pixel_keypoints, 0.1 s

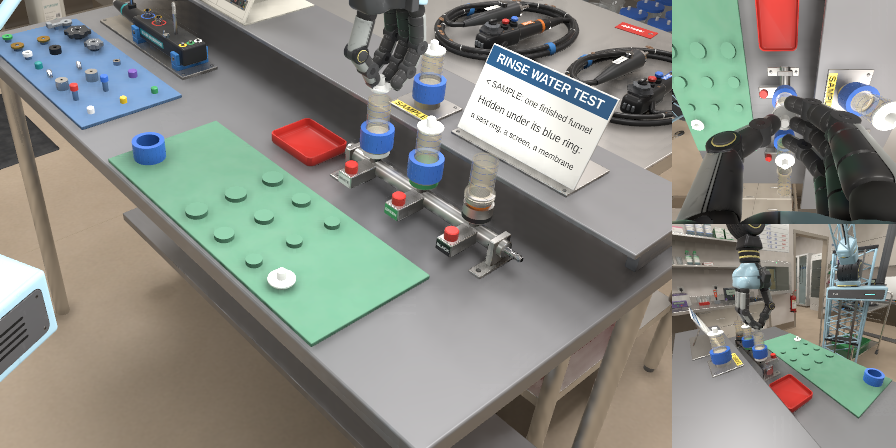R 72 -245 1253, -4 80 60, 79 -34 50, 10, tips 0 -16 176, 30 9 177, 0 17 179, -30 8 177. Camera 1626, 4 -80 -60

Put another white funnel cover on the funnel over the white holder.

R549169504539280505549275501t500504499i500499500m500494498r500500500
